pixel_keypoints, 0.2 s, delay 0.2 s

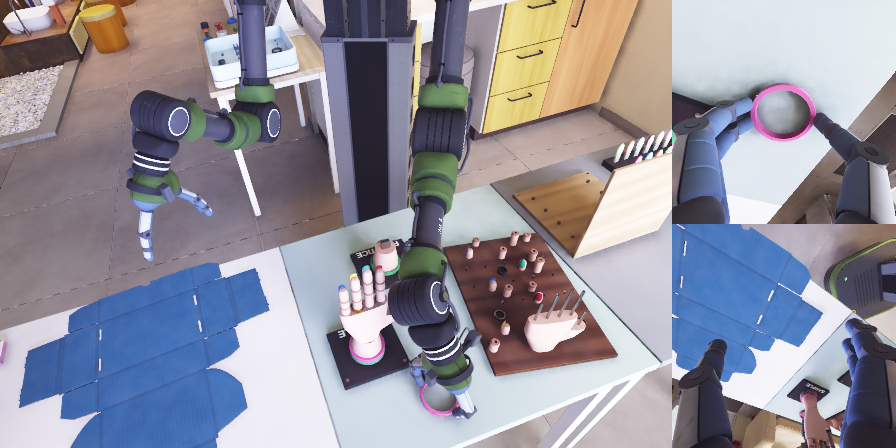R -321 12 832, 9 70 71, 56 -63 54, 126, tips 0 -75 146, 12 74 147, -12 74 147. L 193 314 758, 10 70 71, 59 54 -61, 65, tips 0 41 145, 12 -42 147, -12 -41 147. Base. Camera 792, -10 -70 -71

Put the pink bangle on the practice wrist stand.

R318440500 L612661477620732485591690474t500491499i500509499m500508499 B500500500
